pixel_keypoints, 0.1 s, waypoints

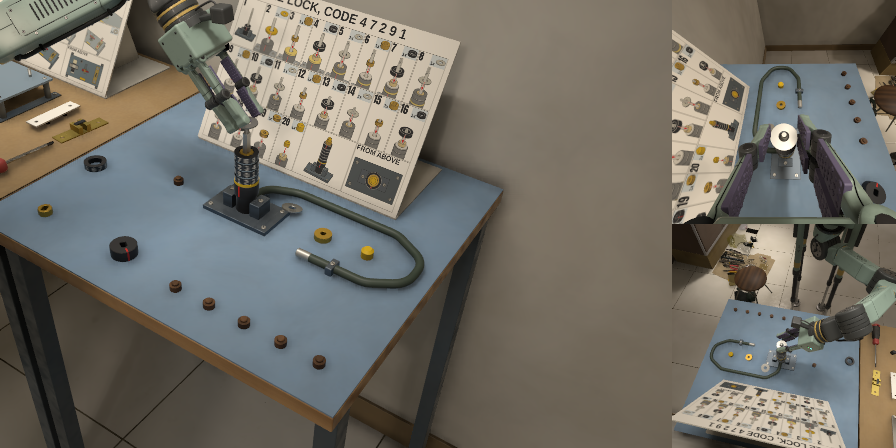R -138 -167 1009, 53 82 23, -50 52 -69, 33. Base. Camera 679, 8 -79 -61

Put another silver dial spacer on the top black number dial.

R361243511416338510397358513 B500500500
